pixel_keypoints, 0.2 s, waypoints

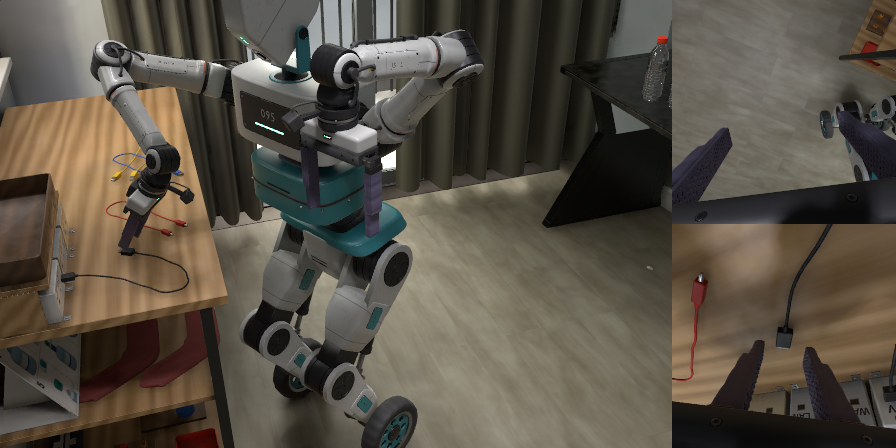R -505 33 1783, -45 69 57, -26 51 -82, 47. L 10 -17 1231, 4 85 52, -71 -34 62, 128. Base. Camera 991, -4 -85 -52

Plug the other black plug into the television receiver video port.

R308470502299512500289530505 L502388500 B500500500
